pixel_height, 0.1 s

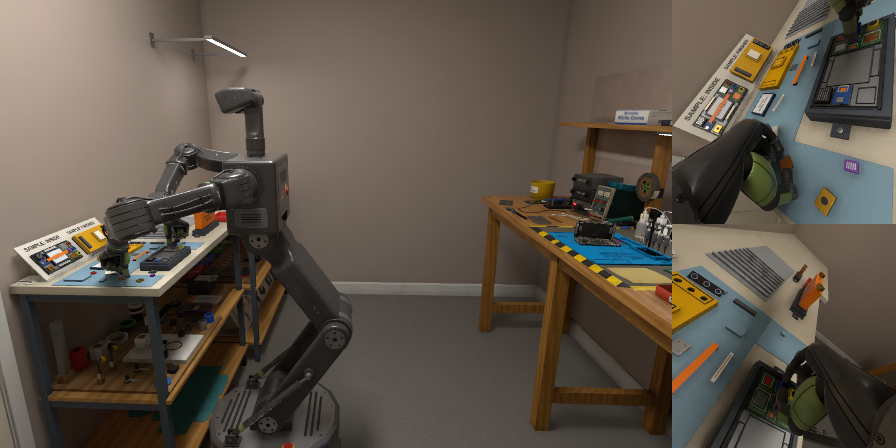R -620 484 1531, -1 100 0, 8 0 100, 3, tips 18 34 106, 18 59 108, 7 45 62, -10 42 56, -22 42 51. L -701 512 1283, 0 100 0, 70 0 -72, 13, tips 18 -27 107, 18 -66 108, 6 -43 74, -10 -40 66, -22 -39 60. Base. Camera 518, 0 25 97, 100 1 0

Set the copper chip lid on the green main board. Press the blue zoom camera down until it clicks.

R174245033500500500497t501506497i501494497m500499501r500499501l501500500 L122276005500500500501t500501500i500500500m500500500l500500500
